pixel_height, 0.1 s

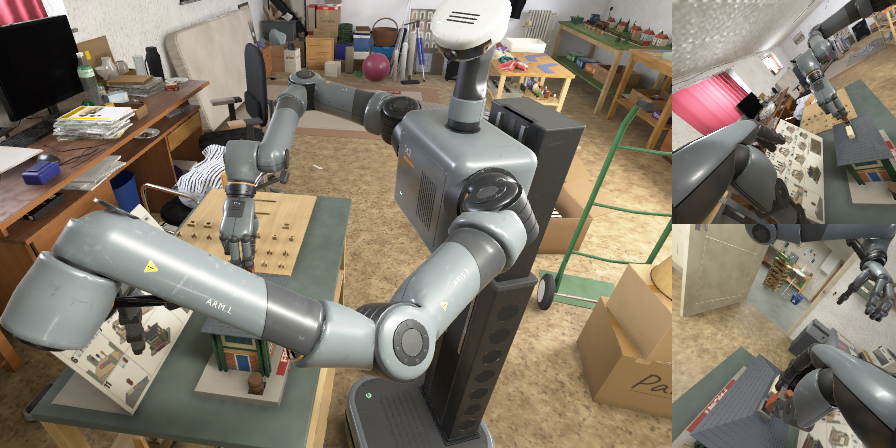R -185 560 674, 3 100 -3, -11 -3 -99, 11, tips 16 34 123, 25 61 124, 6 61 124, -13 42 57. L -283 425 403, -10 96 24, 34 26 -90, 96, tips 17 13 122, 29 -106 123, 6 -107 125, -18 -107 121. Base. Camera 829, 1 57 82, 100 -1 0

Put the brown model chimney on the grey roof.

R248259268500500501489t502516495i499491497m500492497r500499500 L135306404 B500500500
